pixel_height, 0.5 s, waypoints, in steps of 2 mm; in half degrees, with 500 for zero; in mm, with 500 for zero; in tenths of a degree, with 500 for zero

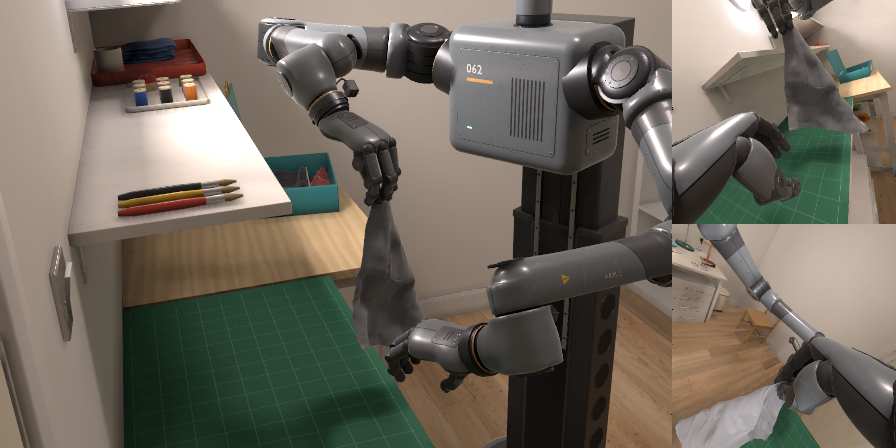R 45 399 1094, 13 99 -11, 67 -17 -72, 0, tips 15 45 121, 24 54 124, 6 55 124, -13 51 121. L 98 604 908, -14 90 42, 77 36 -52, 40, tips 17 -18 123, 26 -75 125, 6 -75 125, -15 -76 121. Base. Camera 1581, -2 38 93, 100 6 0

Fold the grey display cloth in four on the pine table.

R391188591499467498500t505517492i499487494m500495498r500500500 L425371490514488479500t500500500i500500500m500500500r500500500 B500500500
